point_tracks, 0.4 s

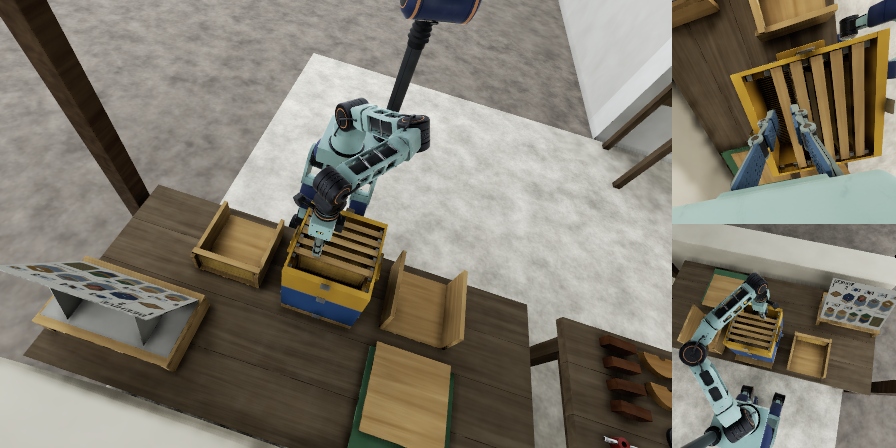R -50 66 964, -15 53 83, 28 -79 55, 25. Base. Camera 1228, 15 -54 -83
0: (322.9, 223.6, 0.864)
1: (315.7, 251.9, 0.952)
2: (320.4, 239.1, 0.977)
base: (0.000, 0.000, 0.000)

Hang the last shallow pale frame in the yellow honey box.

0: (286.0, 217.2, 0.877)
1: (282.4, 245.7, 0.964)
2: (287.9, 233.3, 0.989)
